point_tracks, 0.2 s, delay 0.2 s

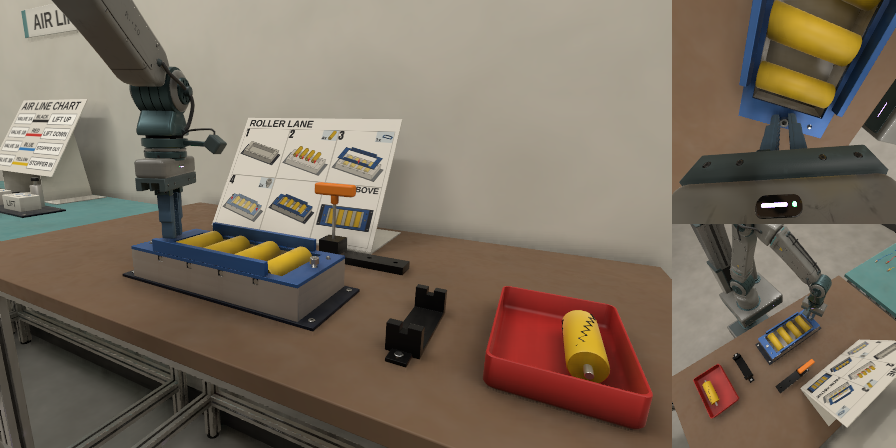R -277 9 658, -2 97 24, -7 23 -97, 12. Base. Camera 239, 2 -97 -24
0: (165.5, 156.8, 0.630)
1: (175.6, 226.2, 0.674)
2: (166.6, 230.8, 0.643)
base: (0.000, 0.000, 0.000)

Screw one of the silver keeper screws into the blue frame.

0: (164.7, 156.3, 0.630)
1: (176.8, 227.4, 0.663)
2: (164.1, 228.6, 0.653)
